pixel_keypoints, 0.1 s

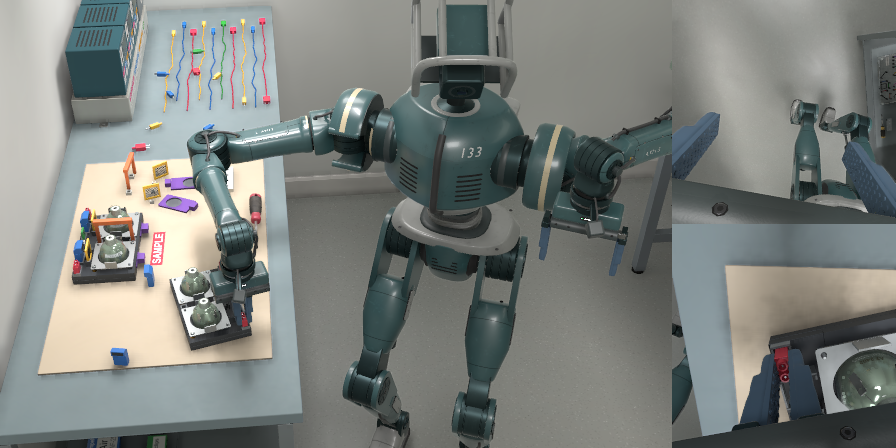R -191 192 1853, 1 79 61, -94 22 -26, 10. L 423 62 1568, 1 79 61, -93 -22 29, 110. Base. Camera 1339, -1 -79 -61

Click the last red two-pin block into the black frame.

R402575502412639502403643503 L750469500 B500500500
